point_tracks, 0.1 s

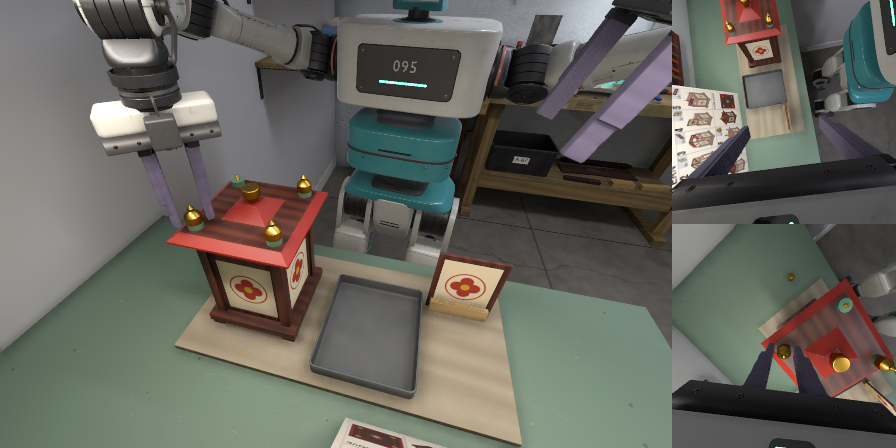R -218 -16 472, -1 78 62, 88 -29 38, 36. L 280 -122 385, -30 69 66, 29 -59 75, 128. Base. Camera 552, 1 -78 -62
0: (165.3, 136.9, 0.397)
1: (171.2, 217.7, 0.461)
2: (210.0, 207.6, 0.483)
10: (657.3, 14.9, 0.306)
11: (548.1, 105.7, 0.441)
12: (579.3, 149.3, 0.330)
base: (0.000, 0.000, 0.000)

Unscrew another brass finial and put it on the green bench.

0: (164.7, 136.6, 0.398)
1: (178.8, 215.7, 0.465)
2: (202.9, 209.2, 0.478)
10: (657.2, 14.9, 0.306)
11: (548.0, 105.6, 0.441)
12: (579.2, 149.2, 0.330)
